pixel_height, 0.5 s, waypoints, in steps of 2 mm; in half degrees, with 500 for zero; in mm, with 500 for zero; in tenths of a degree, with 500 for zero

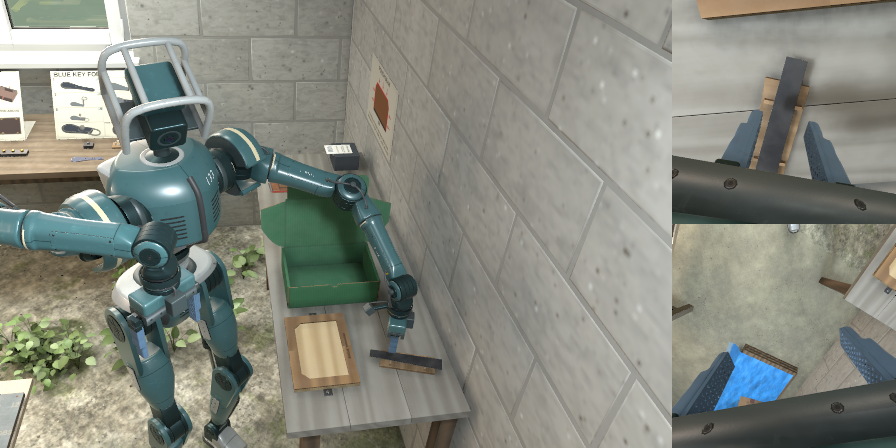R -264 816 746, 0 100 0, 62 0 79, 110. L 235 1224 1116, -1 100 1, 14 -1 99, 44. Base. Camera 2064, 3 59 81, 100 -6 0

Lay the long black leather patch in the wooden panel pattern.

R168331624 L390353394500499500500 B500500500
